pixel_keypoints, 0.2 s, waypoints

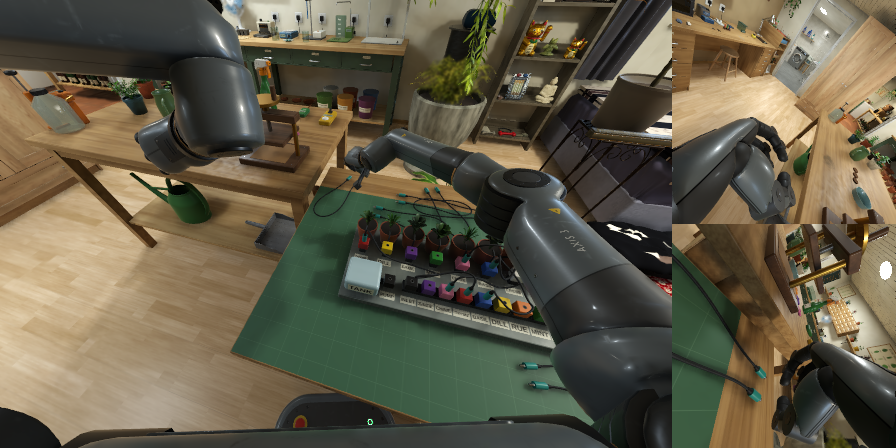R 86 -194 818, 30 22 93, -68 -63 37, 5, tips 18 31 108, 25 62 109, 6 44 75, -13 40 67. L -254 -151 385, -21 -39 90, 90 -43 3, 5, tips 17 -31 108, 25 -61 109, 6 -44 75, -13 -40 66. Base. Head -1 47. Camera 526, 0 -68 -74

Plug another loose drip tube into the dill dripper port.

R515405526525431522520426522t500500500i500500500m500500500r500500500 L316374500358365500348371500t500500500i501500500m500500500r500500500 B500500500
